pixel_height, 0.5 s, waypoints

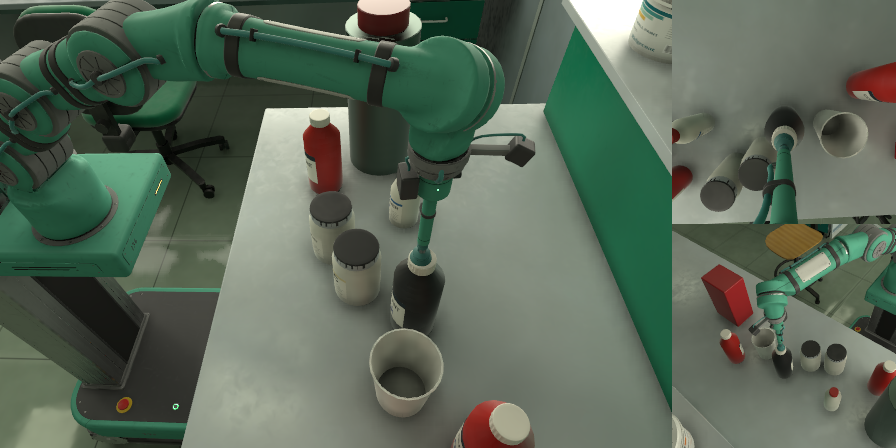R 99 556 378, 0 100 0, 6 0 -100, 40. Camera 746, -4 77 64, 100 5 0

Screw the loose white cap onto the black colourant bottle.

R415250219500501493500
